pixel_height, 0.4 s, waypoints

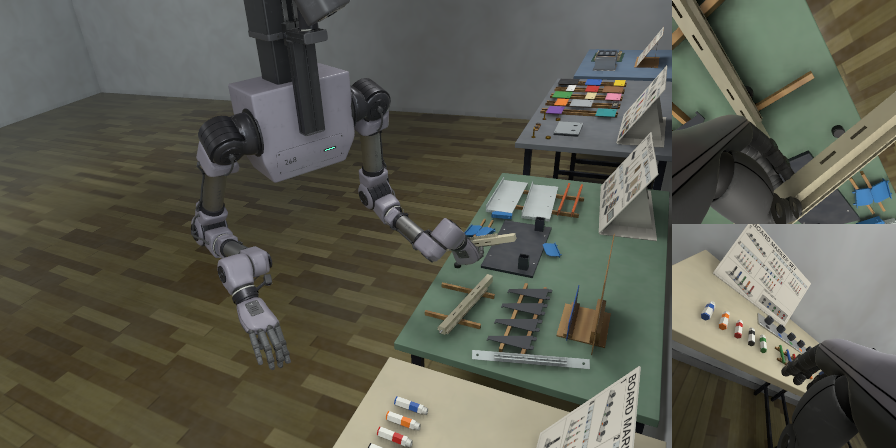R -248 870 949, 4 96 -28, 59 -25 -77, 96, tips 15 -12 123, 26 105 124, 5 106 125, -16 106 122, -40 102 103. L 340 944 1465, 48 19 86, -13 -95 28, 14, tips 15 -32 124, 22 -61 124, 5 -60 125, -12 -60 121, -30 -57 109. Base. Camera 1095, -5 49 87, 99 10 0

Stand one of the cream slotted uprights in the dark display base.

R271352225t500500500i500500500r500500500 L477236168544526510486t501472488i499516494m500511495r500503499l500499500 B500500500
